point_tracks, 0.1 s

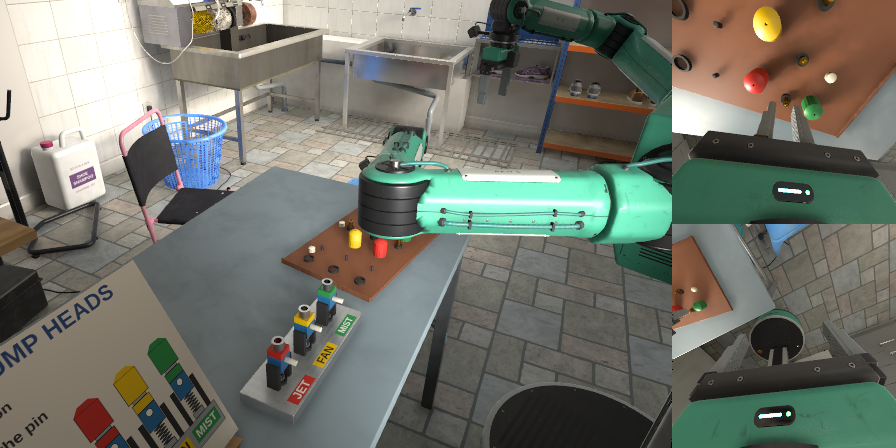R 409 -337 1255, -3 87 50, 66 -36 66, 110. L 148 7 1142, -3 87 49, 43 -44 79, 23. Camera 642, 3 -86 -50
0: (501.0, 45.5, 1.195)
1: (480.1, 98.4, 1.212)
2: (502.5, 89.4, 1.297)
10: (402.3, 179.7, 1.083)
11: (400.3, 222.0, 1.159)
12: (394.4, 230.0, 1.125)

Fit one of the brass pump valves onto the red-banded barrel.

0: (501.0, 45.5, 1.195)
1: (480.0, 98.4, 1.212)
2: (502.5, 89.4, 1.298)
10: (403.1, 181.8, 1.085)
11: (401.0, 223.8, 1.161)
12: (395.1, 231.8, 1.127)
